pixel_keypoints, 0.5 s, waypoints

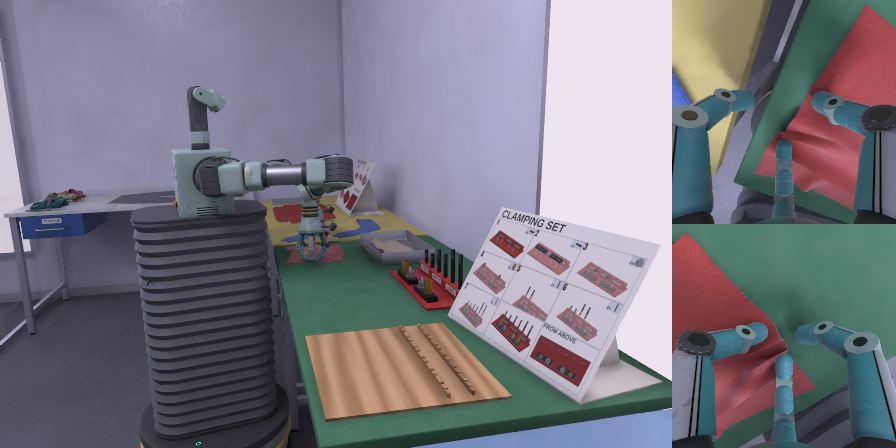R -83 123 1734, 4 100 8, -86 7 -50, 29, tips 0 -26 144, 18 10 142, -18 11 143. L -90 70 1981, 2 95 32, 90 12 -41, 62, tips 0 38 146, 35 -20 146, -33 -19 146. Base. Camera 486, -3 -98 -20

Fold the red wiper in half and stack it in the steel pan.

R474500502485549505466552498t500491503i509505505m488507504 L476483498483528500470524496t500490499i486508497m513508497 B500500500
